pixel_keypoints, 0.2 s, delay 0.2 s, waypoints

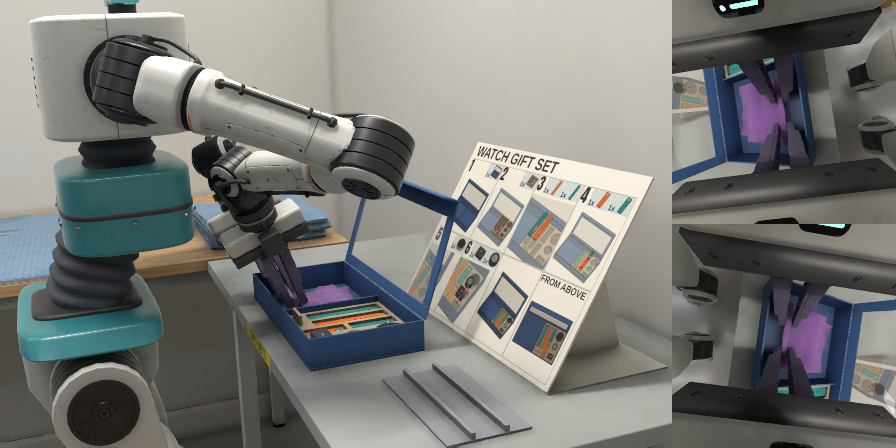R -69 126 1274, 31 79 53, 86 -47 20, 13. L -91 112 1334, 46 88 11, -86 48 -19, 13. Base. Camera 447, -4 -97 -23

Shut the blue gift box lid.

R432503494448595494465581494 L417476505436575504452563504 B500500500
